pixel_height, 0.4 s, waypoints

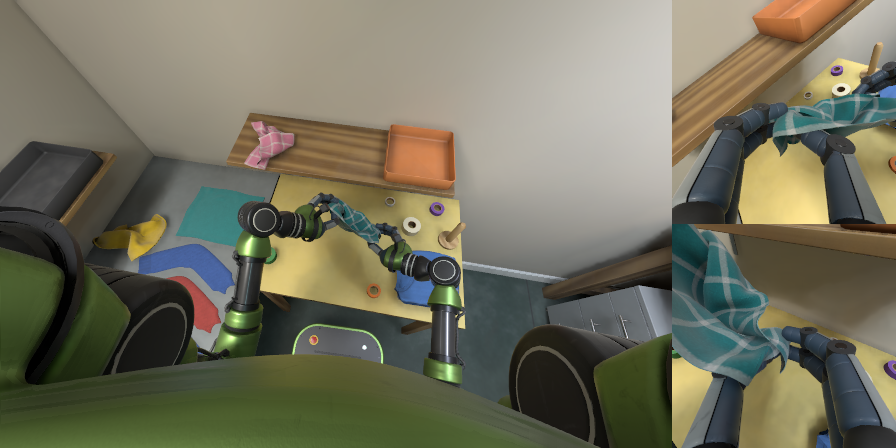R 127 708 342, -34 37 86, 91 -11 41, 0, tips 0 -4 142, 12 6 145, -12 4 144. L -7 612 376, 53 44 72, 58 43 -69, 0, tips 0 4 142, 12 -5 144, -12 -6 144. Base. Camera 957, 0 89 46, 100 0 0

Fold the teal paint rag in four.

R376230246500500500500t500515492i500487494m500489494 L333203350496497501501t500486492i500512494m500512495 B500500500
